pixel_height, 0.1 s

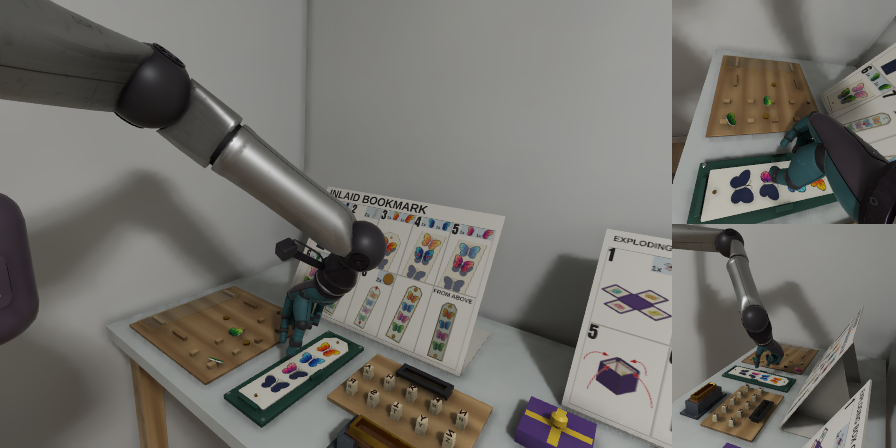R -70 378 589, -28 93 -22, -38 11 92, 21, tips 15 20 125, 15 69 126, 7 44 74, -10 40 66, -21 39 59. Base. Camera 423, 1 26 96, 100 -4 0

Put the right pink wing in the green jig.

R286333045498525492495t500505500i500497499m500500500r500500500l500500500 B500500500
